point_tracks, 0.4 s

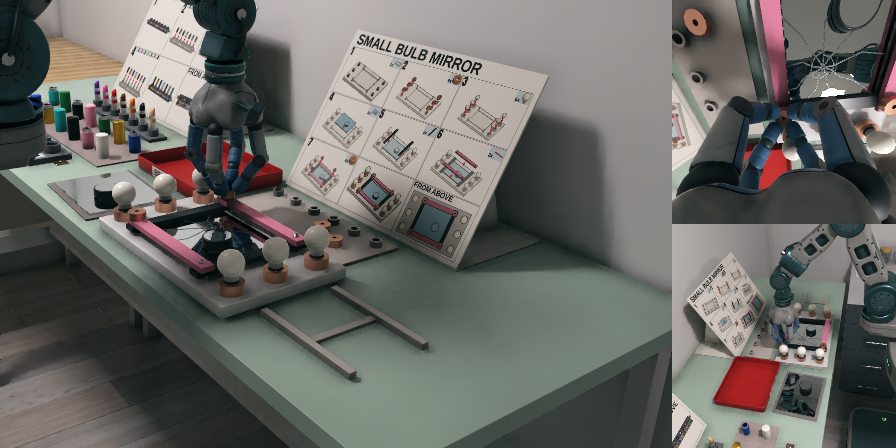R -170 -66 1274, -4 92 39, -98 -12 18, 17, tips 0 -19 157, 18 0 156, 0 17 157, -19 0 157. Camera 501, 4 -92 -38
0: (224.5, 105.1, 1.227)
1: (236.8, 182.0, 1.270)
2: (214.1, 179.4, 1.277)
3: (0.000, -0.019, 0.157)
4: (0.018, 0.000, 0.156)
5: (0.000, 0.017, 0.157)
6: (-0.019, 0.000, 0.157)

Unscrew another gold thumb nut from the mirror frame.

0: (224.6, 103.9, 1.226)
1: (236.6, 180.8, 1.269)
2: (214.5, 178.4, 1.276)
3: (0.000, -0.018, 0.157)
5: (0.000, 0.017, 0.158)
